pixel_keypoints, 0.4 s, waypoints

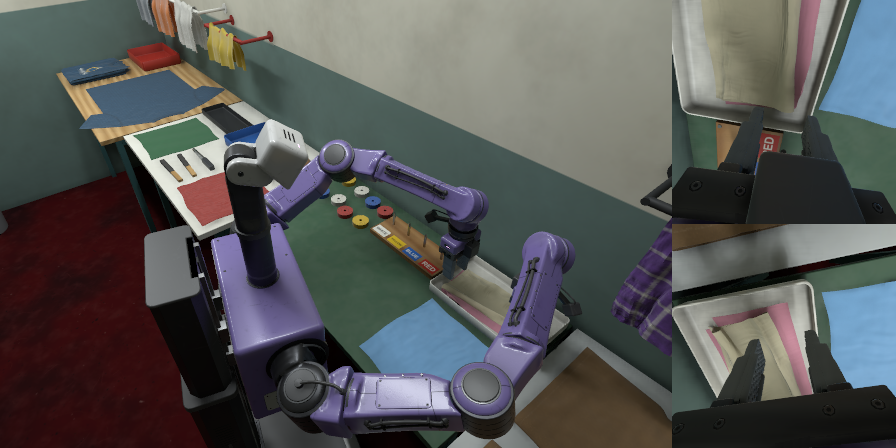R 432 218 970, 6 76 64, -81 42 -42, 44. L 311 116 1100, 5 76 64, -80 42 -43, 43. Base. Camera 887, -3 -78 -63

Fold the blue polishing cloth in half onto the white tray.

R669623441667664446648687443 L594541450579602450598583455 B500500500
